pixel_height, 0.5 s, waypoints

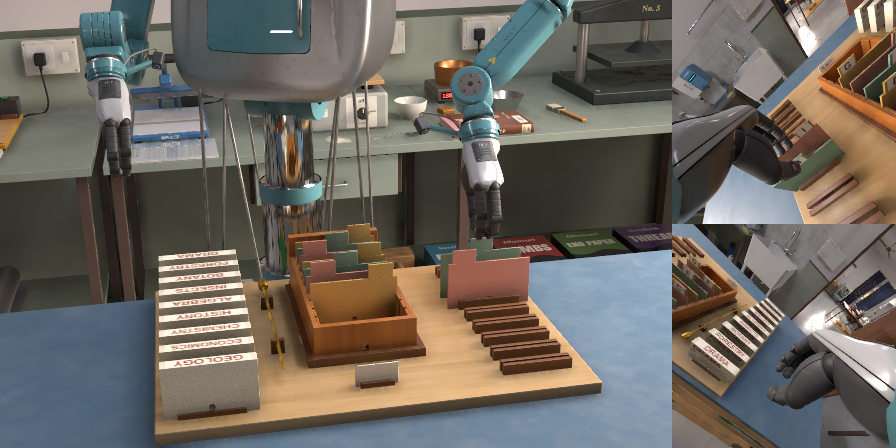R -351 448 1463, 0 100 0, 17 0 -99, 25, tips 15 27 125, 21 66 125, 4 67 125. L 214 553 1425, 0 100 0, -17 0 99, 22, tips 15 -28 124, 21 -65 125, 4 -65 125. Base. Camera 690, -1 36 93, 100 3 0

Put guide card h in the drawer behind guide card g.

R122164243500500500501t500499499i500500500m500500500 L479240111500500500498t500498500i500502500m500502500 B500500500
